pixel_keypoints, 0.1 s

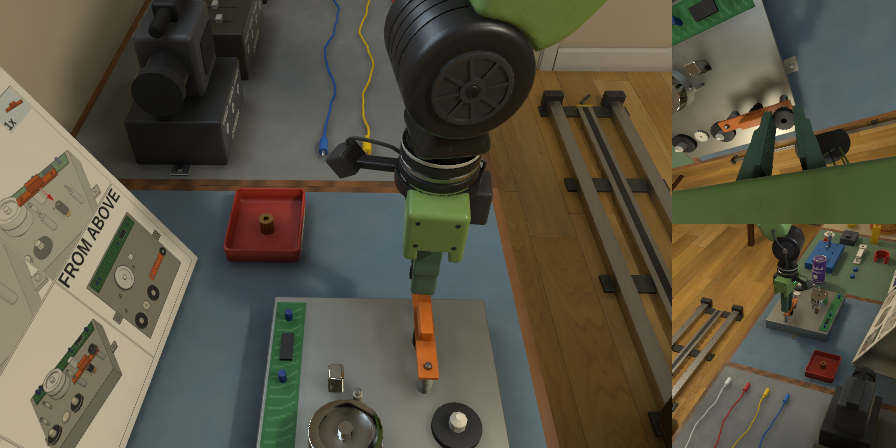R 84 53 584, 1 70 71, 11 -71 70, 23. Base. Camera 540, -1 -70 -71

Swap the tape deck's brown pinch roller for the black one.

R596452510583599523583575495 B500500500
